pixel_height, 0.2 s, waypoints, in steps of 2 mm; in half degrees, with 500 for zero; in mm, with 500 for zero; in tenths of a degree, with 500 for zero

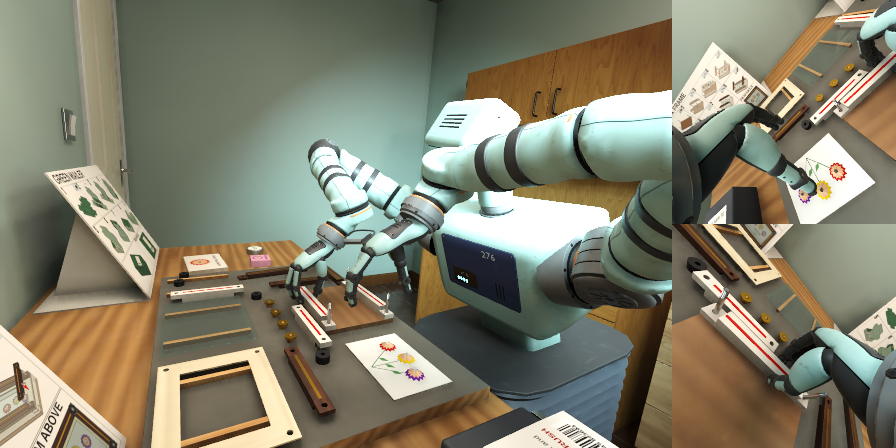R -44 270 619, 0 100 -1, -90 -1 -44, 15, tips 13 25 104, 18 52 105, 4 53 105. L 75 189 463, 0 100 0, 91 -1 42, 81, tips 13 10 103, 18 -89 104, 3 -90 105. Base. Camera 1131, 1 19 98, 100 -5 0

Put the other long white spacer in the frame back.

R306296431500500500506t500497500i500503500m500504500 L379291471500500500500t500500500m500500500 B499500500
